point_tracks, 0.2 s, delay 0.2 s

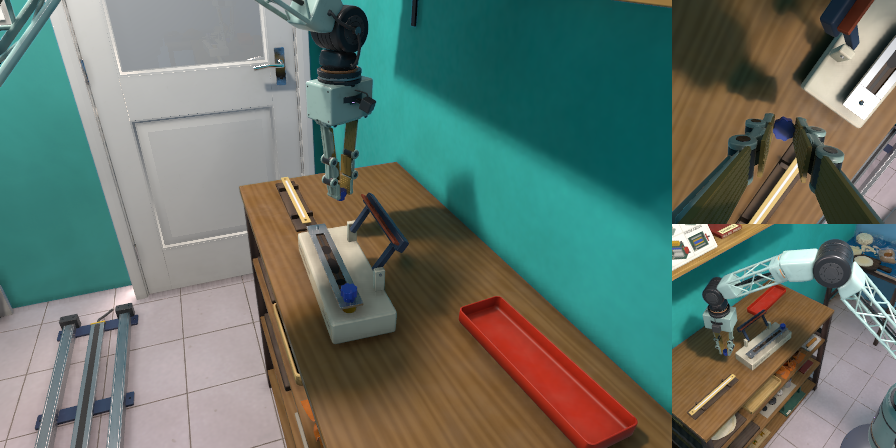R 10 -88 1088, 1 86 51, -74 35 -58, 26. Camera 613, -2 -85 -52
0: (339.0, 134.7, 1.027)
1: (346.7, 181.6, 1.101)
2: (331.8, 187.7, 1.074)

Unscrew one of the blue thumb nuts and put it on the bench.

0: (340.5, 149.3, 1.051)
1: (345.2, 196.8, 1.114)
2: (336.7, 197.4, 1.113)
